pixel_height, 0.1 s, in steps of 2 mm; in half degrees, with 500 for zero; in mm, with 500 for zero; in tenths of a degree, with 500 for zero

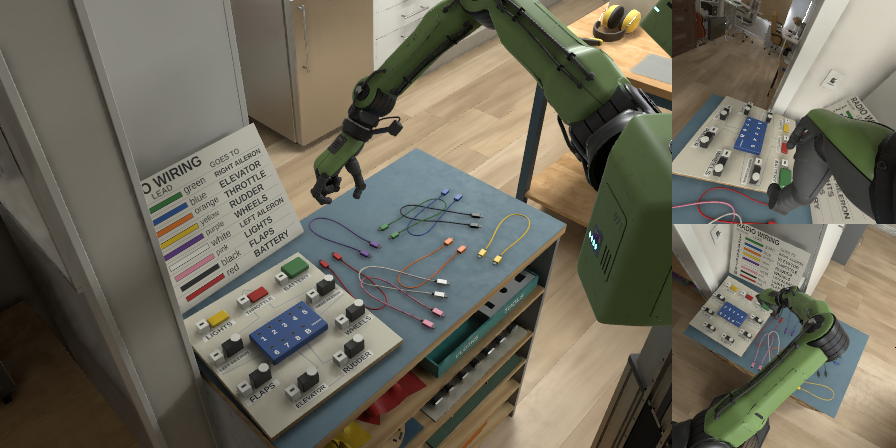R -26 814 1006, 6 99 -13, -89 0 -45, 34, tips 16 10 119, 17 73 108, 6 44 74, -10 40 66. Base. Camera 1941, -3 66 75, 100 4 0

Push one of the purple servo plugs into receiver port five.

R345189564502481503487t501510488i501493500m500500500r500500500 B500500500
